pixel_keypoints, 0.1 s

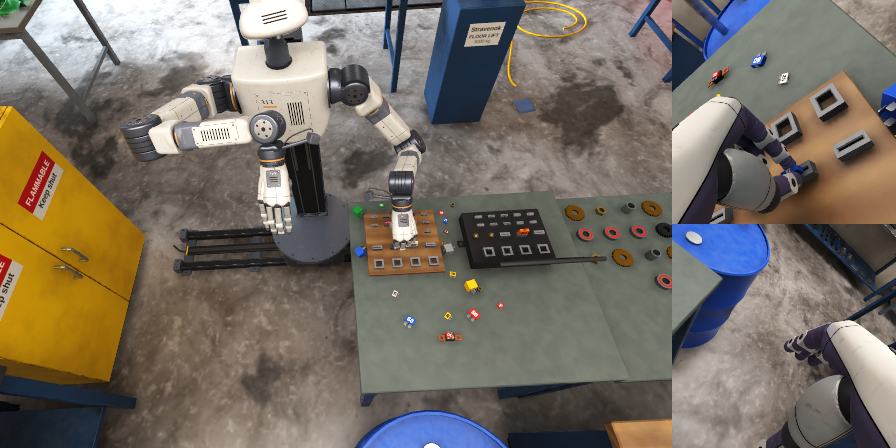R -127 -34 951, 4 50 86, 5 86 -50, 96, tips 15 -12 123, 21 106 124, 4 106 125, -13 107 122, -28 104 102. L 201 66 1224, 4 54 84, -8 -84 54, 0, tips 15 -38 124, 16 -54 125, 6 -44 73, -10 -41 64, -21 -39 58. Base. Camera 2019, -4 -50 -86

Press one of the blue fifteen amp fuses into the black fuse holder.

R442438500 L562499500t501488495i502512495m500500497r500500497l501500497 B500500500
